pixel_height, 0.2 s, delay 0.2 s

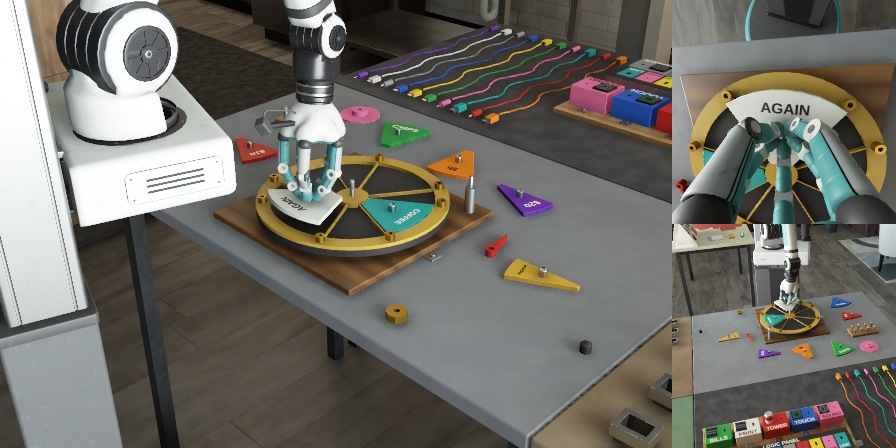R -58 646 1240, -8 98 -18, 23 19 95, 7, tips 0 -13 146, 11 -4 146, 6 8 146, -6 8 146, -11 -4 147. Base. Camera 725, -1 50 87, 100 2 0

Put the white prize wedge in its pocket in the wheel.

R309192075500500501493t500513493i483505489m489485489r511486489l518506488 B500500500
